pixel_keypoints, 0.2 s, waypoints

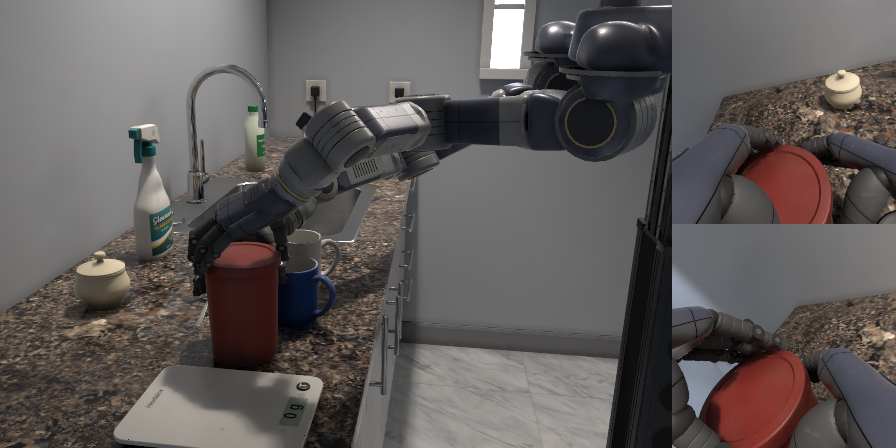R -133 79 941, 10 71 -69, -99 4 -10, 95, tips 17 -6 124, 21 105 124, 4 103 125, -13 115 117, -28 113 96. L -130 45 927, -10 79 61, 99 0 17, 96, tips 19 9 124, 23 -110 122, 4 -111 121, -13 -109 120, -28 -103 103. Camera 466, 0 -95 -30

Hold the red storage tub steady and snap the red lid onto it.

R407492499449577500365583499t500499500i500501500m500502500r500502499l500502498 L408442500448545499366548499t500502500i500498499m500498500r500498499l500498498
